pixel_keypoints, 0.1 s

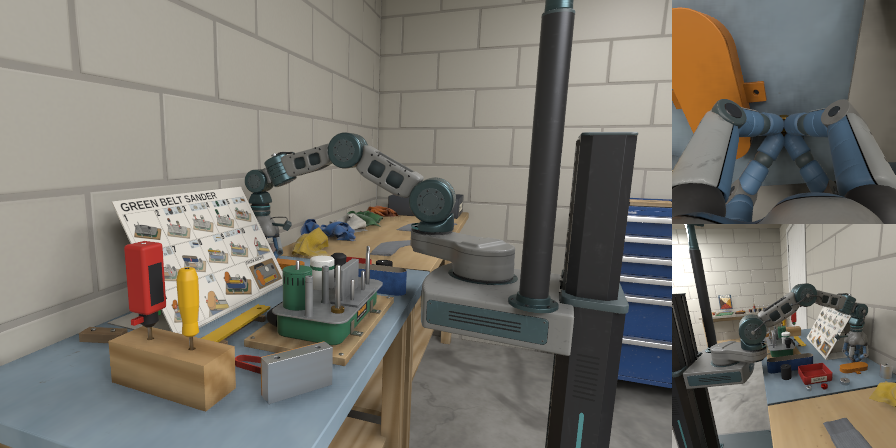R -229 129 1346, -1 99 17, -95 4 -31, 7, tips 0 -14 151, 13 0 152, 0 13 151, -13 0 152. Base. Camera 370, 1 -99 -17

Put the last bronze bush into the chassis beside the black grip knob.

R424505500428561499422562501t500505498i486500493m500488494r513500493 B500500500
